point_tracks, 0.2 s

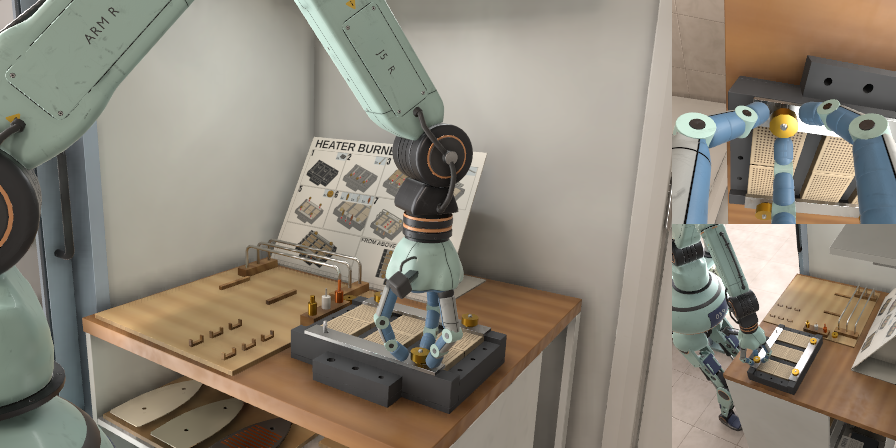R 108 160 787, -2 97 24, -56 -21 80, 30, tips 0 -23 146, 19 12 146, -20 11 147. Base. Camera 405, 2 -97 -24
0: (424.6, 258.4, 0.758)
1: (433.0, 356.1, 0.767)
2: (406.9, 341.5, 0.807)
3: (0.000, -0.023, 0.146)
4: (0.019, 0.012, 0.146)
5: (-0.020, 0.011, 0.147)
base: (0.000, 0.000, 0.000)

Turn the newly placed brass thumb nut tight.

0: (424.2, 258.1, 0.759)
1: (438.0, 352.5, 0.777)
2: (401.7, 344.7, 0.798)
3: (0.000, -0.021, 0.146)
4: (0.018, 0.011, 0.146)
5: (-0.017, 0.010, 0.147)
